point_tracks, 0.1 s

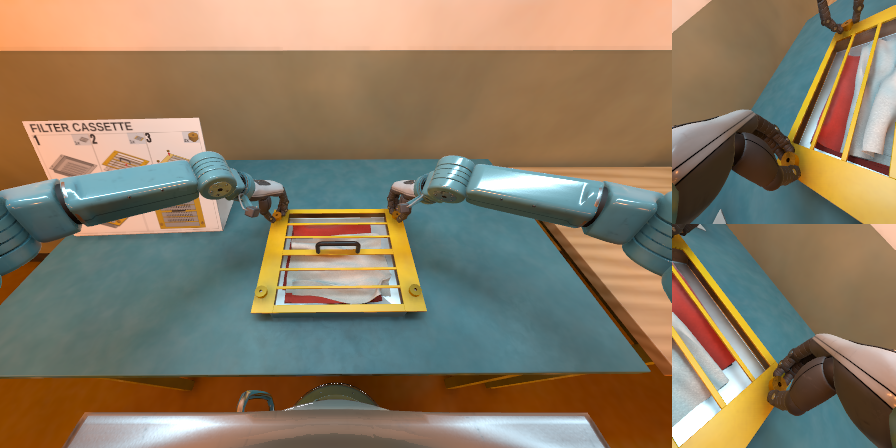R 171 -29 626, 0 65 76, -26 -74 63, 17, tips 15 29 124, 24 61 125, 6 61 125. L -165 -26 624, -1 65 76, -53 65 -55, 17, tips 16 -30 124, 24 -62 125, 7 -63 125. Base. Head 0 50. Camera 520, 0 -64 -77
0: (406.6, 178.4, 0.534)
1: (399.1, 217.5, 0.614)
2: (393.3, 208.1, 0.637)
3: (0.015, 0.029, 0.124)
4: (0.024, 0.061, 0.125)
5: (0.006, 0.061, 0.125)
10: (265.8, 179.5, 0.532)
11: (271.1, 218.0, 0.613)
12: (280.1, 209.7, 0.634)
13: (0.016, -0.030, 0.124)
14: (0.024, -0.062, 0.125)
15: (0.007, -0.063, 0.125)
base: (0.000, 0.000, 0.000)
head: (0.000, 0.871)

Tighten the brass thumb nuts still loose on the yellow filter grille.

0: (407.0, 178.3, 0.534)
1: (396.9, 215.5, 0.619)
2: (395.9, 209.6, 0.633)
3: (0.016, 0.047, 0.118)
4: (0.022, 0.053, 0.122)
5: (0.006, 0.051, 0.121)
10: (265.9, 179.5, 0.532)
11: (272.3, 215.6, 0.619)
12: (279.2, 211.9, 0.628)
13: (0.017, -0.049, 0.118)
14: (0.022, -0.052, 0.122)
15: (0.005, -0.055, 0.122)
head: (-0.002, 0.872)
